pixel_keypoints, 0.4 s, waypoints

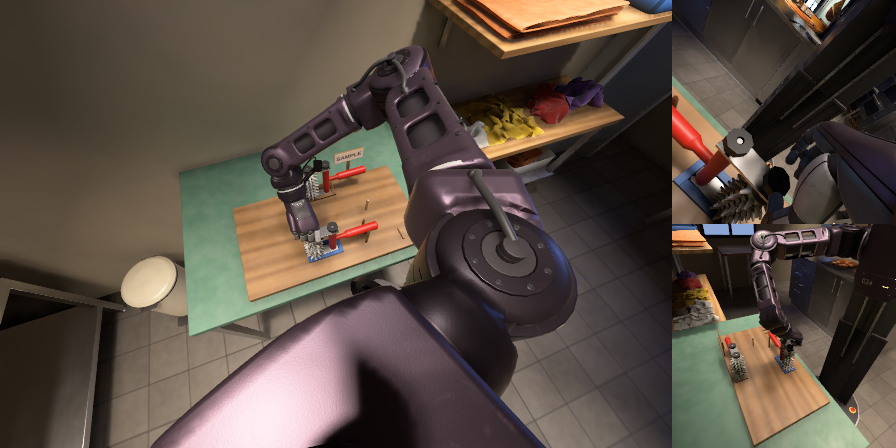R -62 23 611, -1 48 88, 42 80 -43, 21, tips 13 16 91, 14 62 92, 5 37 62, -8 33 55, -18 33 50. Base. Head -39 62. Camera 708, 0 -47 -88

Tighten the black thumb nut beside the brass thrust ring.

R470478509467511499485517518t500500500i500500499m500500500r500500500l500500500 B500500500
